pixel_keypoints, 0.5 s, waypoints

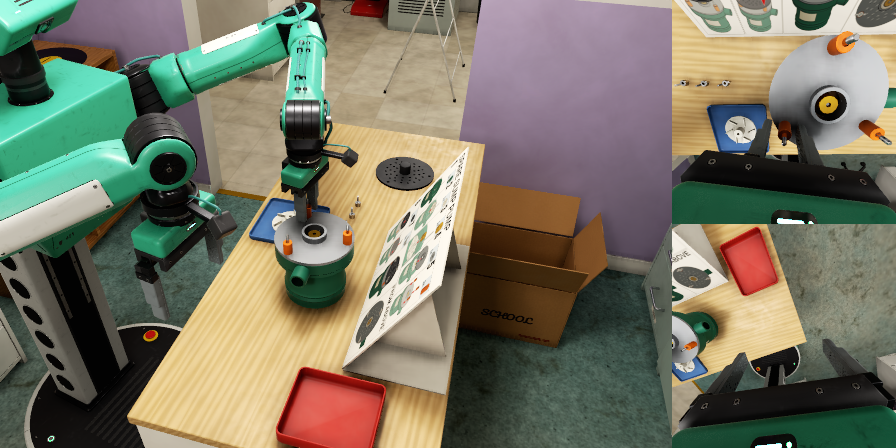R -202 79 783, 0 78 63, -45 56 -70, 110. L -60 -30 1170, 0 77 63, -46 56 -69, 36. Base. Camera 873, 1 -78 -63

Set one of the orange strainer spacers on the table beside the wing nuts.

R338481500 L468404500468481510473473489 B500500500
